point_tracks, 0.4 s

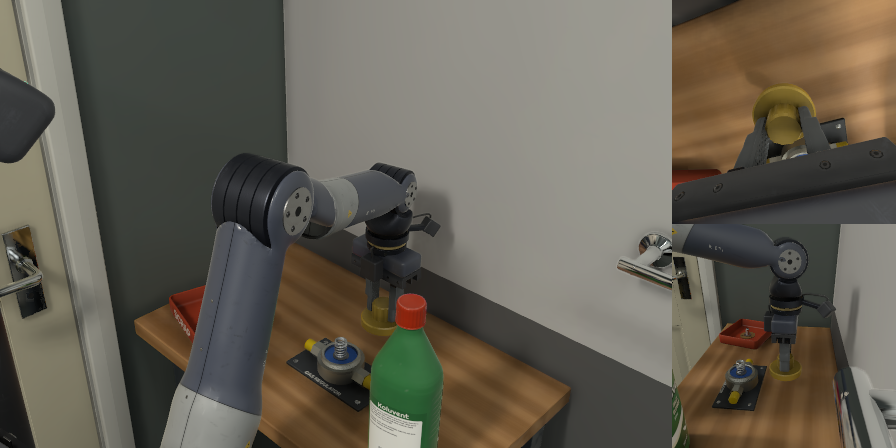R 80 141 1264, -1 88 48, 71 34 -61, 36. Camera 809, 1 -88 -48
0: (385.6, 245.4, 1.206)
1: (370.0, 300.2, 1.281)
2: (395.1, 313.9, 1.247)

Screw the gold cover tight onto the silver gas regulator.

0: (359.5, 236.7, 1.144)
1: (352.7, 299.4, 1.207)
2: (362.3, 304.2, 1.196)
